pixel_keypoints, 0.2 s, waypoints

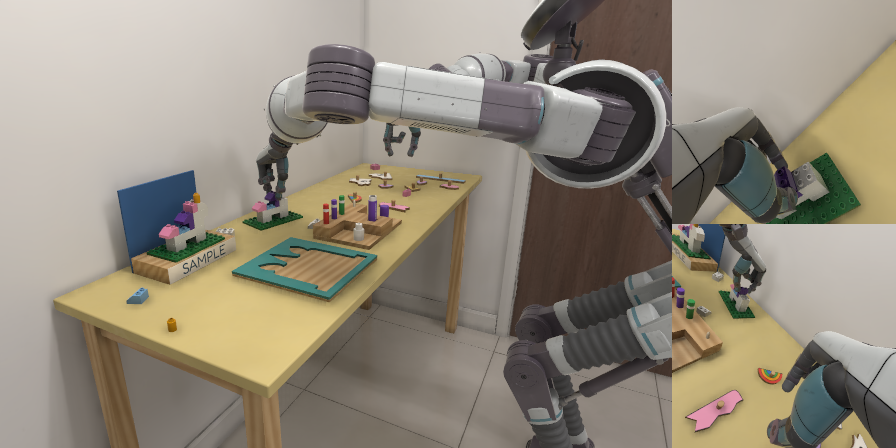R 215 -244 1494, 1 94 34, -98 -5 17, 27, tips 21 25 154, 22 90 155, 9 55 93. L -188 -95 1357, 0 94 34, 71 24 -67, 13, tips 21 -36 153, 23 -82 154, 9 -55 79. Base. Camera 461, -1 -94 -34

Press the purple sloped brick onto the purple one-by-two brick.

R565335500569390500558389499t500500500i500500500m500500500 L435397502440456505435454499t504472491i504527491m500500501 B500500500
